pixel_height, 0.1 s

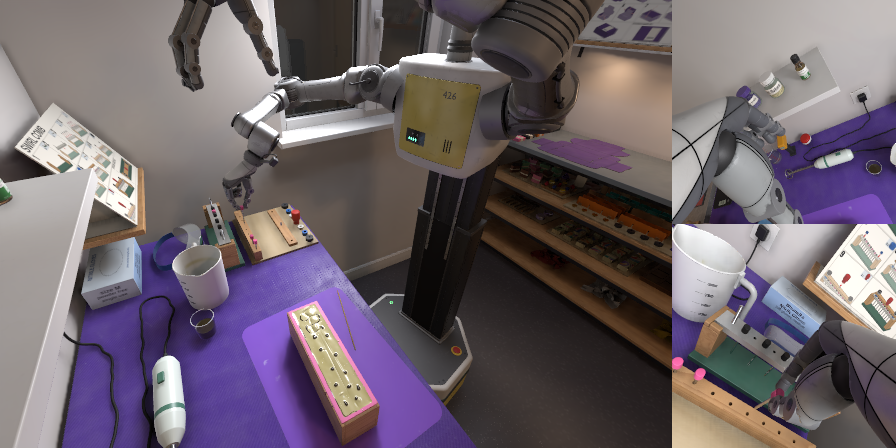R -317 546 880, -3 100 -2, -88 -3 -46, 0, tips 17 40 134, 17 63 135, 7 47 74, -11 44 64. L -149 81 493, 0 100 0, 74 0 67, 104, tips 9 10 133, 25 -112 135, 6 -113 135, -11 -113 131. Base. Camera 687, -1 58 82, 100 1 0

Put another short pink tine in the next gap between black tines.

R233194183500500500500t501508498i501493498m500500498r500501498 L231071606 B500500500
